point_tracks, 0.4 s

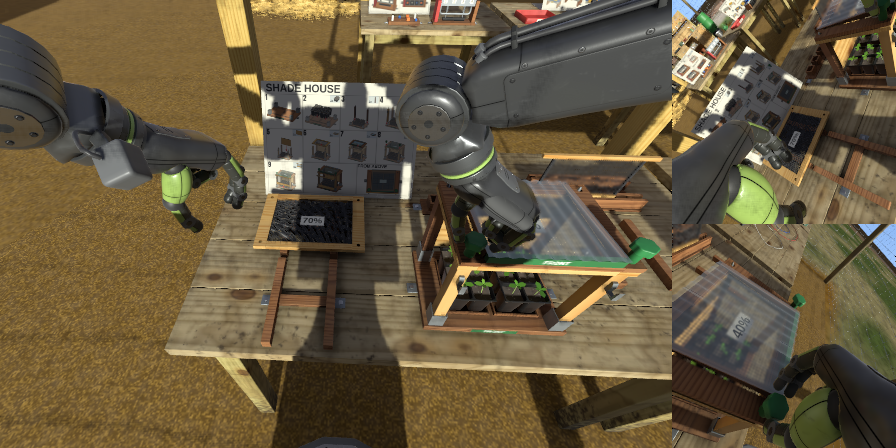R 202 20 433, 0 69 73, 98 13 -13, 32, tips 16 23 124, 24 69 125, 7 69 124, -10 43 56, -22 42 51. L -161 -19 409, -3 66 75, -62 58 -53, 44, tips 16 -17 124, 24 -76 125, 6 -76 125, -10 -40 66, -21 -39 60. Base. Head 2 48. Camera 609, 0 -67 -74
0: (513.8, 167.7, 0.346)
1: (459.2, 234.8, 0.436)
2: (497.3, 239.8, 0.430)
3: (0.016, 0.023, 0.124)
4: (0.024, 0.069, 0.125)
5: (0.007, 0.069, 0.124)
6: (-0.010, 0.043, 0.056)
7: (-0.022, 0.042, 0.051)
10: (183.3, 129.1, 0.319)
11: (193.3, 223.0, 0.392)
12: (233.0, 196.2, 0.427)
13: (0.016, -0.017, 0.124)
14: (0.024, -0.076, 0.125)
15: (0.006, -0.076, 0.125)
16: (-0.010, -0.040, 0.066)
17: (-0.021, -0.039, 0.060)
base: (0.000, 0.000, 0.000)
head: (0.041, 0.833)

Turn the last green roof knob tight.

0: (513.6, 167.7, 0.346)
1: (455.3, 234.4, 0.437)
2: (501.1, 240.4, 0.430)
3: (0.016, 0.018, 0.124)
4: (0.024, 0.075, 0.125)
5: (0.007, 0.075, 0.125)
6: (-0.010, 0.042, 0.064)
7: (-0.021, 0.039, 0.058)
10: (183.6, 129.2, 0.319)
11: (193.4, 223.0, 0.393)
12: (233.2, 196.2, 0.427)
13: (0.015, -0.017, 0.124)
16: (-0.010, -0.040, 0.065)
